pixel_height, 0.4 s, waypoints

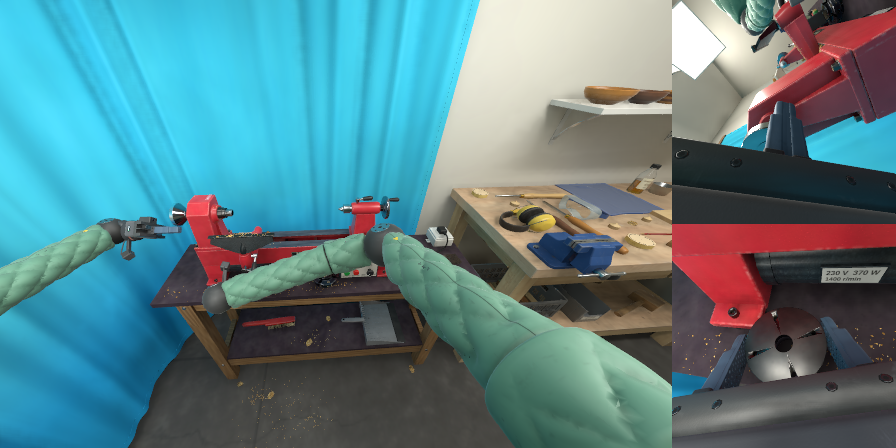R -394 696 545, -28 64 71, 93 0 36, 79. L -534 468 593, 100 0 4, -3 71 71, 0. Base. Head -5 36. Camera 718, 0 60 80, 100 -1 0

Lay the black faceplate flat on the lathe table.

R230285020500500500515 L175229250501500500501 B500500500
